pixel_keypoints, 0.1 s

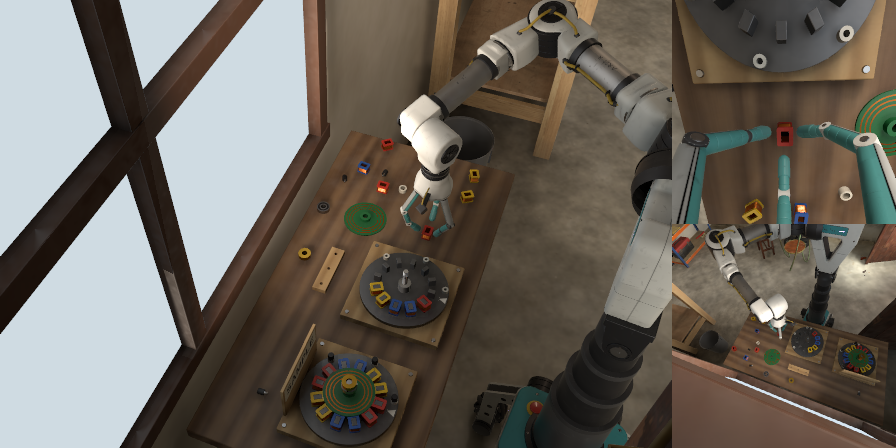R 218 4 1740, 4 57 82, -60 -64 47, 37, tips 0 -25 199, 22 12 199, -21 12 199. Base. Camera 1386, 0 -64 -77

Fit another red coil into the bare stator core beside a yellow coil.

R593463510598522508581495510t500499500i501501500m498501500 B500500500
